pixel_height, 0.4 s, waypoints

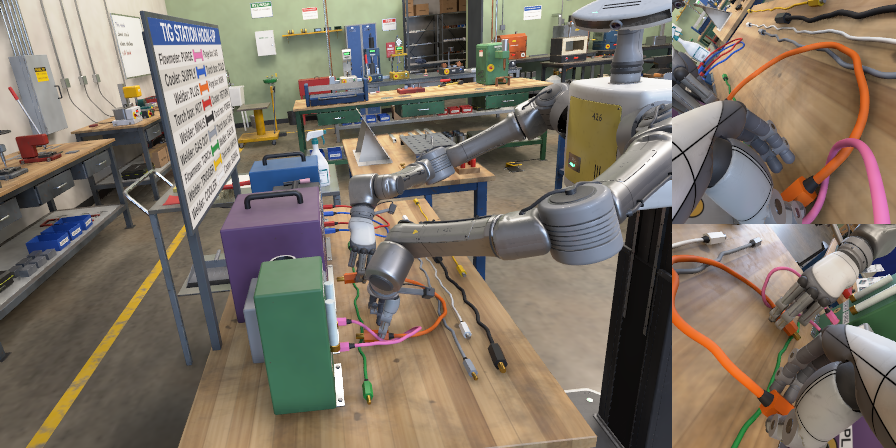R 10 578 1121, -26 97 -1, 4 1 -100, 20, tips 16 32 134, 27 67 135, 7 69 135, -11 47 60. L 51 620 933, -20 98 2, -12 -1 -99, 39, tips 14 -23 134, 26 -79 136, 7 -78 135, -11 -44 72. Base. Camera 650, -3 36 93, 100 9 0

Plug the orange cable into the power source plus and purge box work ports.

R359274072499500499485t500527490i497487496m499489496r500500500 L383324035501498500503t499503500i500500500m500500500r500500499 B500500500
